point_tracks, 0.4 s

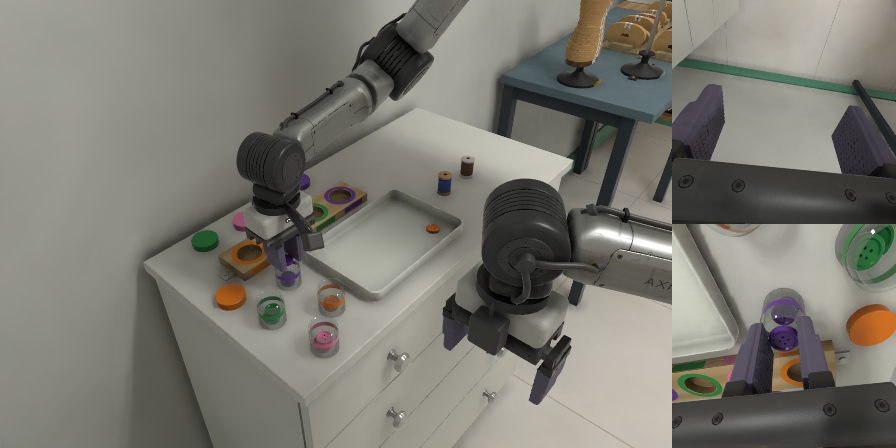R -81 50 859, 5 79 61, -72 45 -53, 24. L 175 144 582, 5 79 61, 72 39 -57, 94. Base. Camera 618, -5 -79 -61
0: (275.0, 192.1, 0.786)
1: (294.4, 247.6, 0.871)
2: (273.3, 260.9, 0.848)
10: (514.0, 274.9, 0.509)
11: (546.9, 386.3, 0.549)
12: (452.7, 329.7, 0.615)
base: (0.000, 0.000, 0.000)

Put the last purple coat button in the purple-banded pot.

0: (275.1, 192.0, 0.786)
1: (296.3, 246.4, 0.873)
2: (271.3, 262.1, 0.846)
10: (514.0, 274.8, 0.509)
11: (546.9, 386.3, 0.549)
12: (452.6, 329.6, 0.615)
